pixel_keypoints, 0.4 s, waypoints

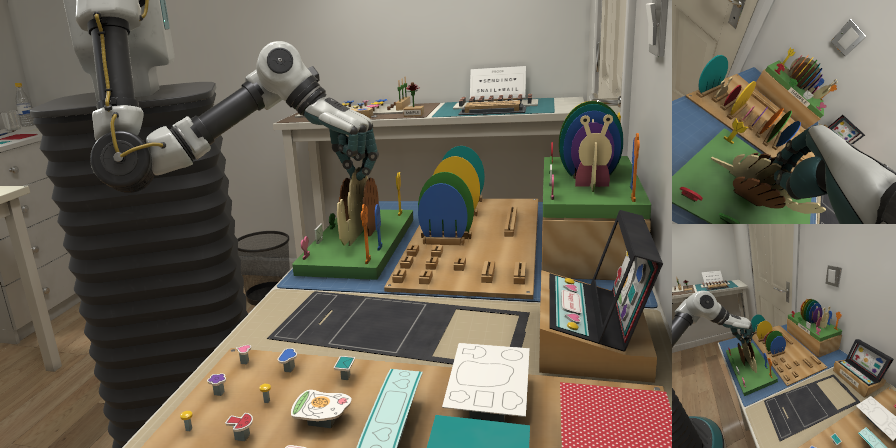R 37 -91 1092, 15 95 28, 94 -6 -33, 0, tips 15 41 124, 24 53 125, 6 53 125, -10 43 56, -22 42 51. Base. Camera 383, -9 -95 -31

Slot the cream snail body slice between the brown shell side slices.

R510319499514422499525420499t502520491i497489495m499489494r500499500l500500500 B500500500
